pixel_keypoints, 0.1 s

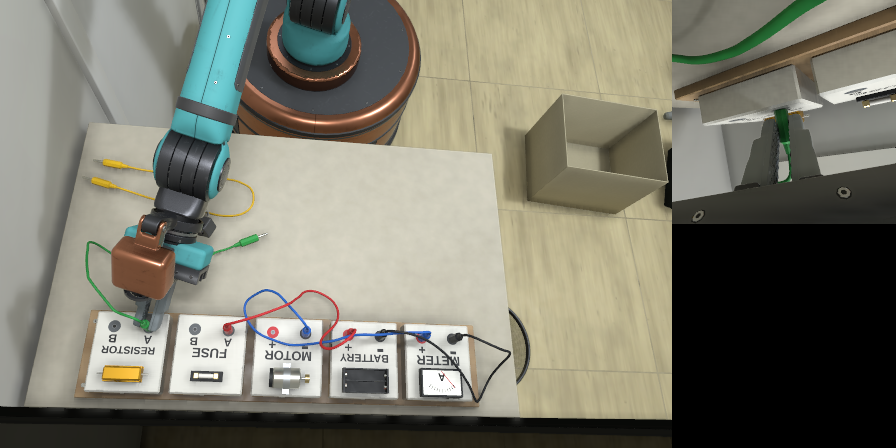R -260 132 702, -31 95 11, 95 31 0, 11. Camera 789, 12 -36 -92

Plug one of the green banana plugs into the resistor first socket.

R336518499296631499330648499
